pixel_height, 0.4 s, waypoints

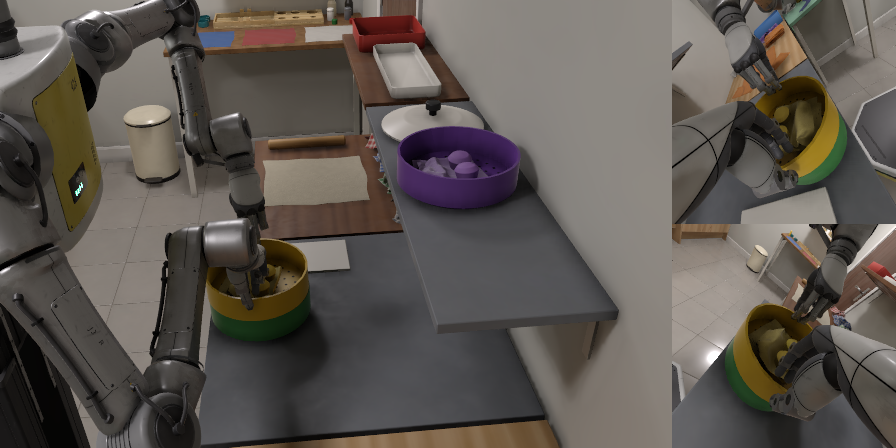R -190 793 998, 6 100 3, 0 -3 100, 24, tips 15 30 135, 25 71 135, 7 71 135, -11 43 71. L -213 792 1206, 7 100 2, -30 0 95, 24, tips 15 -31 134, 25 -71 135, 6 -71 135, -11 -44 71. Base. Camera 919, -1 54 84, 100 3 0

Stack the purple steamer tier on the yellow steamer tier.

R258267194499494503502t500499500i500501500m500501500r500500500 L255211192499503502502t500502500i500499500m500499500r500500500 B500500500
